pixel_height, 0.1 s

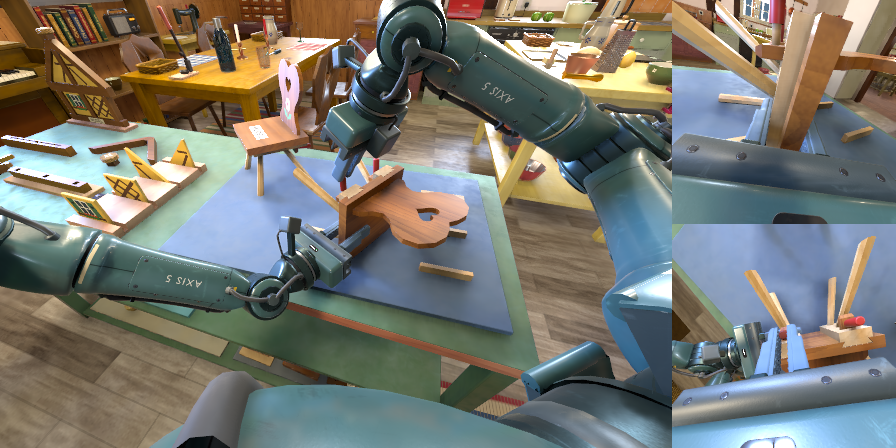R 12 225 370, -28 92 28, 70 0 71, 10. L 38 342 360, 70 0 71, 71 0 -70, 29. Base. Head -20 43. Camera 415, 0 68 73, 100 0 0

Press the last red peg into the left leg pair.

R342173185500500500491 L355229066498500501472 B500500500
